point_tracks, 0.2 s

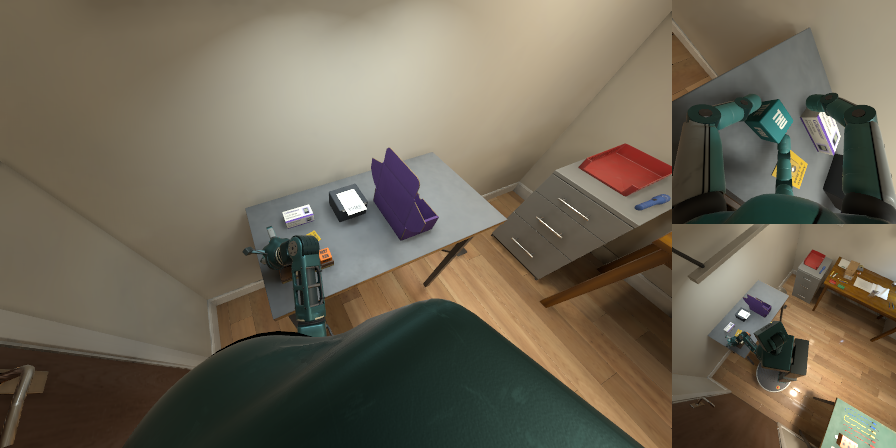R -214 62 784, -37 -23 90, 64 -76 6, 62, tips 0 -39 153, 33 19 152, -34 20 153. Base. Head -44 54. Camera 1518, 0 -59 -81
0: (278.9, 252.9, 0.676)
1: (266.3, 249.7, 0.782)
2: (281.7, 231.8, 0.787)
3: (0.000, -0.039, 0.153)
4: (0.033, 0.019, 0.152)
5: (-0.034, 0.020, 0.153)
base: (0.000, 0.000, 0.000)
head: (-0.765, 0.942)

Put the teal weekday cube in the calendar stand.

0: (277.9, 250.4, 0.665)
1: (265.3, 247.5, 0.770)
2: (280.9, 229.3, 0.776)
3: (0.000, -0.040, 0.153)
